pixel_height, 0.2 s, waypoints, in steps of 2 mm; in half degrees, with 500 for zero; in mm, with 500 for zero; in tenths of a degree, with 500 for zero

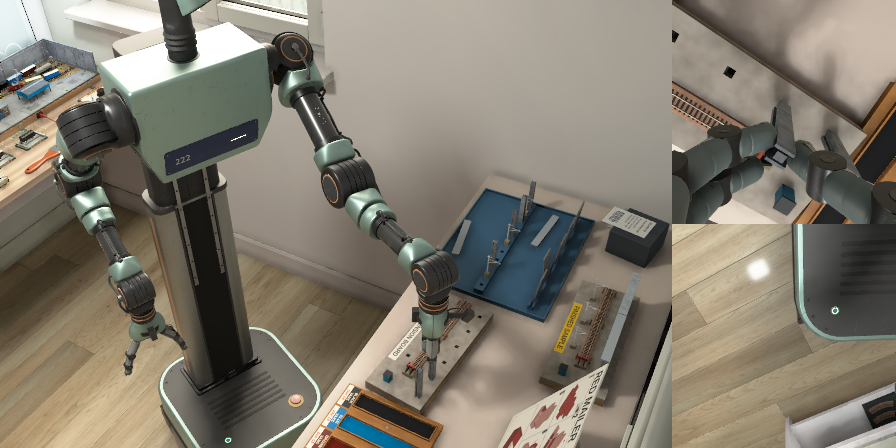R -518 1469 1265, 0 100 0, 81 0 58, 126, tips 0 -75 146, 12 74 147, -12 74 147. L 153 1245 1060, 1 100 1, -9 1 -100, 8, tips 0 10 145, 12 -12 145, -12 -19 147. Base. Camera 2139, -3 64 77, 100 4 0

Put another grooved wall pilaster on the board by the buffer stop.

R154355335 L430352446500500500504t500503499i500497499m500500500 B500500500
